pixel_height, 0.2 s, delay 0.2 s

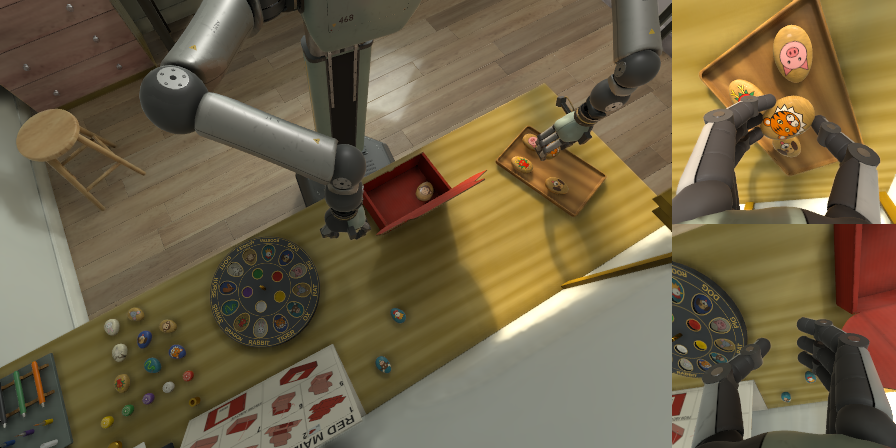R -7 807 271, 0 100 0, 94 0 34, 31, tips 0 -25 145, 23 24 147, 0 23 147, -23 24 147. L 625 895 558, -3 100 0, 98 3 22, 56, tips 0 41 145, 23 -18 146, 0 -32 146, -23 -32 147. Base. Camera 976, -3 94 34, 100 4 0

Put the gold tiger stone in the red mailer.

R344230169500500500499t500500500m500500500r500500500 L551148080500500500485t500487499i500507498m500507499r500506499 B491487522
